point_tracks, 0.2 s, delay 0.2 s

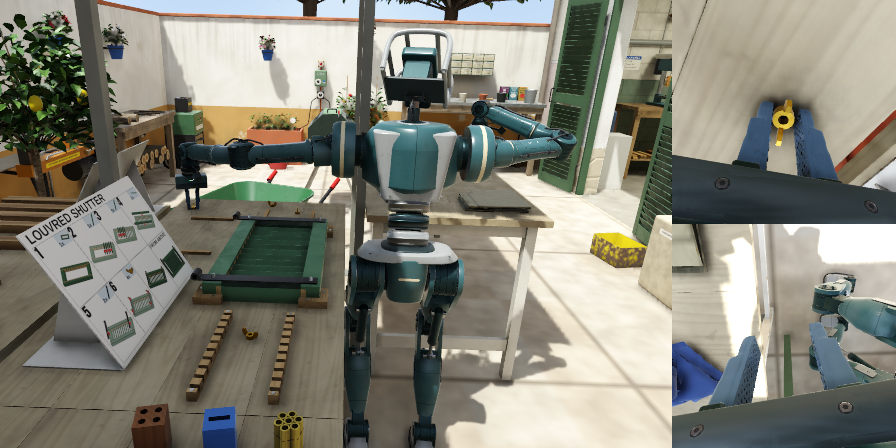R 524 -223 1805, -3 94 34, 18 34 -92, 45. L -537 -68 1794, -3 94 34, -95 8 -30, 20. Base. Camera 569, 3 -94 -34
0: (477.5, 132.2, 1.764)
1: (469.6, 162.1, 1.835)
2: (477.2, 166.0, 1.775)
10: (189.9, 173.9, 1.753)
11: (186.8, 205.3, 1.788)
12: (197.9, 204.6, 1.800)
base: (0.000, 0.000, 0.000)

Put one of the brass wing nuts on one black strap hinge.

0: (477.8, 132.3, 1.767)
1: (470.0, 162.1, 1.837)
2: (477.6, 166.0, 1.778)
10: (189.9, 173.2, 1.752)
11: (189.5, 204.5, 1.790)
12: (195.0, 204.1, 1.796)
